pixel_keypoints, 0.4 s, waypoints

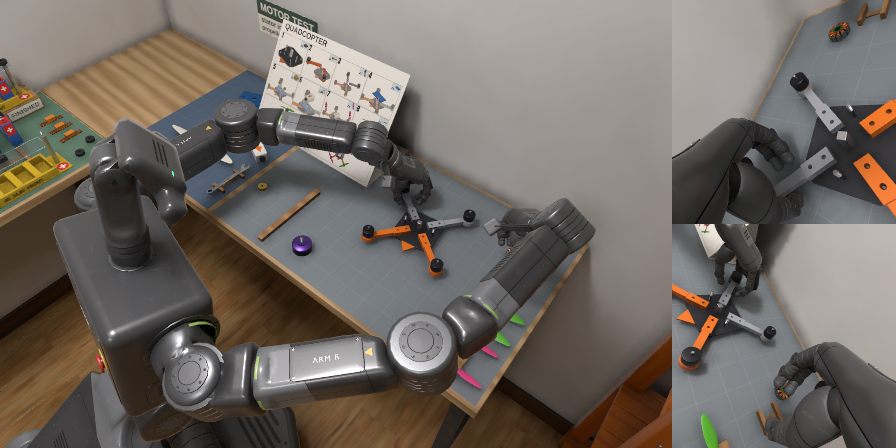R 346 52 1001, 0 65 76, 5 -76 65, 32, tips 15 23 124, 24 70 125, 7 70 125, -10 40 66, -21 39 60. L 182 -61 1238, 2 62 79, -98 15 -10, 32, tips 15 -23 124, 24 -70 125, 6 -70 125, -10 -41 65, -22 -40 58. Base. Camera 935, 0 -65 -76

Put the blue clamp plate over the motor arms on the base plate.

R688477500673551502668524498t500500500m500500500r500500499l500500500 L581379465563440464587436465t500500500i500500500m500500500r500500500l501501502 B500500500
